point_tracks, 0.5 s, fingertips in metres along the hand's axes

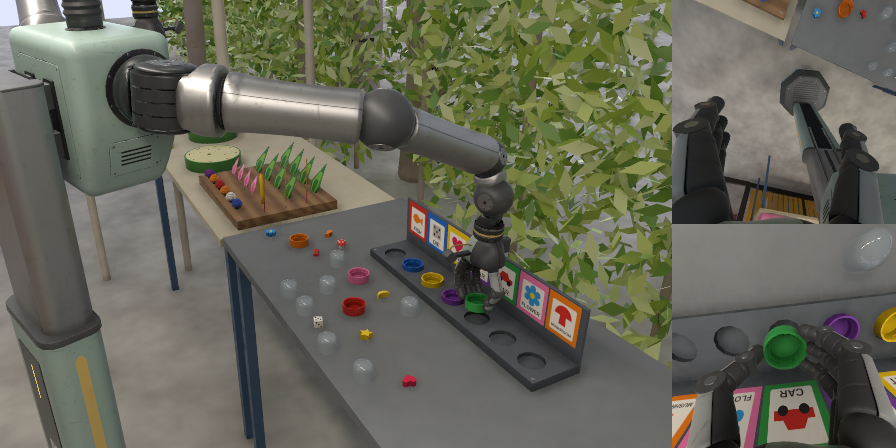R 301 154 1310, -2 89 46, -42 -43 80, 45, tips 0 -31 145, 23 25 146, 0 32 147, -23 25 146. L -439 -347 1504, 2 91 42, 69 29 -67, 126, tips 0 76 145, 23 -74 147, 0 -74 147, -23 -74 147. Base. Camera 780, -2 -90 -43
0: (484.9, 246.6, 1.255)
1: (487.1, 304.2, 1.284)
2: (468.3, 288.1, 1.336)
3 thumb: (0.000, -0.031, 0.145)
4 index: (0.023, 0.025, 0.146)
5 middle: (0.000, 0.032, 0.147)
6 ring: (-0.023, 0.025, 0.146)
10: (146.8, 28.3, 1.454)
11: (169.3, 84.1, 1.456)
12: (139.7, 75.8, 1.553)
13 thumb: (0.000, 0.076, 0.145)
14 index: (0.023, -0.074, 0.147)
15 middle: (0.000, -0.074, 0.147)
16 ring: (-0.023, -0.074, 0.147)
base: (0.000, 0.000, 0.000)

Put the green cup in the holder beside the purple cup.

0: (485.9, 246.7, 1.257)
1: (486.1, 302.2, 1.293)
2: (471.6, 289.9, 1.333)
3 thumb: (0.000, -0.024, 0.143)
4 index: (0.023, 0.024, 0.146)
5 middle: (0.000, 0.021, 0.145)
6 ring: (-0.023, 0.024, 0.146)
10: (146.6, 28.3, 1.454)
11: (169.1, 84.0, 1.455)
12: (139.5, 75.8, 1.553)
